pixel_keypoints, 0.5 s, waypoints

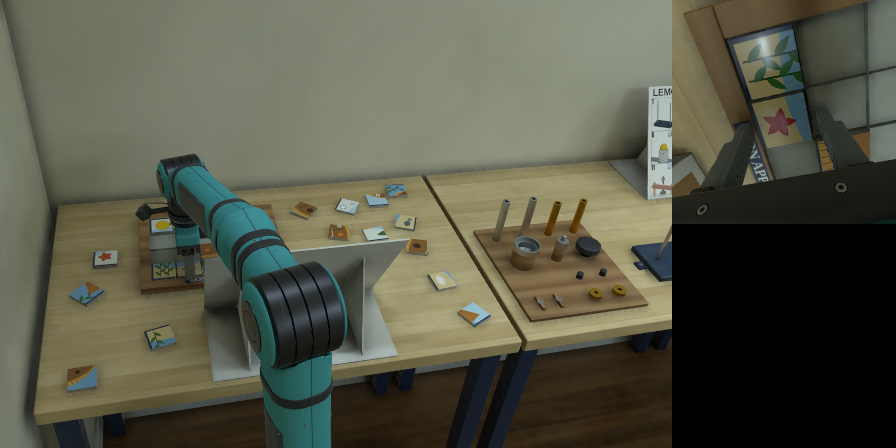R -317 85 1460, -7 79 61, -23 -61 76, 61. Base. Camera 1010, 7 -79 -61

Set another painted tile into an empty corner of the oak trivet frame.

R347482492353568491350530494
